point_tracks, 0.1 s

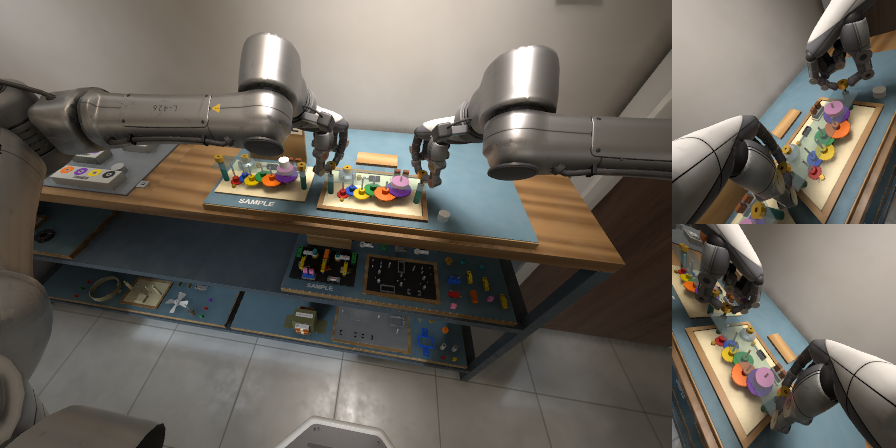R 173 -94 548, 0 68 74, -27 -71 65, 5, tips 17 37 122, 18 67 123, 7 49 68, -11 47 60. L -12 -117 569, 0 68 73, -56 61 -56, 5, tips 17 -37 122, 18 -67 123, 7 -49 68, -11 -46 60. Base. Camera 1296, 0 -68 -74
0: (438.3, 118.0, 0.460)
1: (424.7, 179.5, 0.540)
2: (418.8, 172.2, 0.556)
3: (0.017, 0.037, 0.122)
4: (0.018, 0.067, 0.123)
5: (0.007, 0.049, 0.068)
6: (-0.011, 0.047, 0.060)
10: (328.1, 109.4, 0.481)
11: (325.9, 169.5, 0.562)
12: (332.7, 163.7, 0.576)
13: (0.017, -0.037, 0.122)
14: (0.018, -0.067, 0.123)
15: (0.007, -0.049, 0.068)
16: (-0.011, -0.046, 0.060)
base: (0.000, 0.000, 0.000)

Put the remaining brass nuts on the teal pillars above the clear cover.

0: (438.7, 118.2, 0.461)
1: (424.5, 178.9, 0.543)
2: (419.6, 172.8, 0.556)
3: (0.017, 0.044, 0.119)
4: (0.020, 0.059, 0.120)
5: (0.007, 0.048, 0.068)
10: (327.6, 110.2, 0.483)
11: (326.1, 169.4, 0.565)
12: (331.7, 164.6, 0.576)
13: (0.017, -0.045, 0.120)
14: (0.020, -0.059, 0.120)
16: (-0.011, -0.047, 0.060)
